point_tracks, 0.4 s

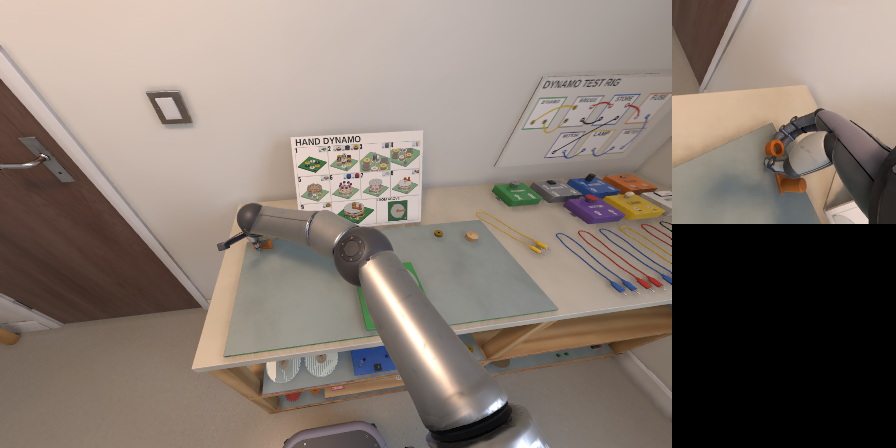R -246 61 691, 0 73 69, -48 -60 64, 23, tips 13 21 105, 20 57 106, 5 57 105, -9 34 55. Base. Camera 544, 0 -72 -69
0: (244.2, 213.3, 0.608)
1: (256.9, 247.4, 0.677)
2: (253.4, 238.2, 0.704)
3: (0.013, 0.021, 0.105)
4: (0.020, 0.057, 0.106)
5: (0.005, 0.057, 0.105)
6: (-0.009, 0.034, 0.055)
base: (0.000, 0.000, 0.000)

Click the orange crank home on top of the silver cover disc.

0: (244.2, 213.2, 0.608)
1: (256.1, 245.3, 0.683)
2: (254.2, 240.1, 0.698)
3: (0.013, 0.031, 0.103)
4: (0.020, 0.052, 0.105)
5: (0.005, 0.053, 0.104)
